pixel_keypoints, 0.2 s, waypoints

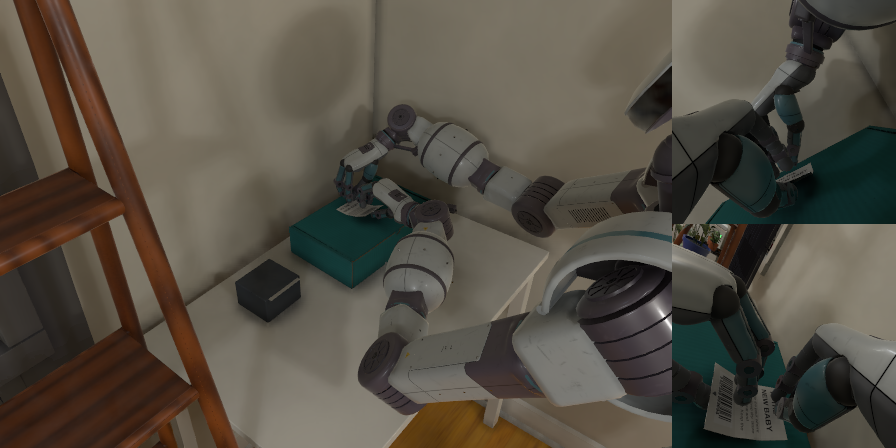R 42 -81 1608, -23 84 49, -90 1 -44, 0, tips 20 50 152, 31 64 155, 6 63 155. L 99 -47 1561, -40 29 87, 54 84 -3, 16, tips 21 -40 153, 29 -76 155, 6 -76 154. Base. Camera 999, -1 -81 -58

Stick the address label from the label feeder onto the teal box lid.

R524403502t501501499i500499500m500500500 L556451500539483500530463500t500500500i500500500m500500500
